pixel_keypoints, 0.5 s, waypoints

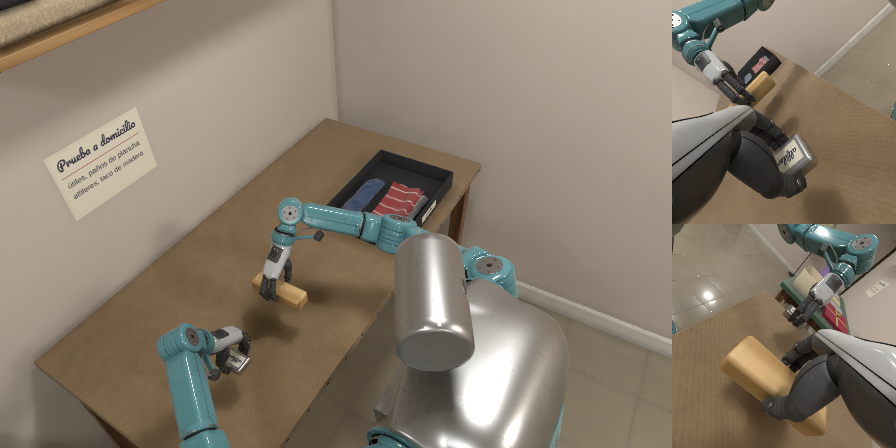R -150 176 1363, 6 73 68, -54 59 -60, 44, tips 15 19 124, 21 77 125, 4 78 124. L -247 334 1231, 5 73 68, -52 60 -61, 45, tips 15 -17 124, 21 -77 125, 4 -78 125. Base. Camera 2006, -6 -73 -68

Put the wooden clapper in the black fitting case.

R438549500450586497439603504t503528493i499480496m500492498 L389657500393712504405689497t501485497i500510498m500505499 B505438500
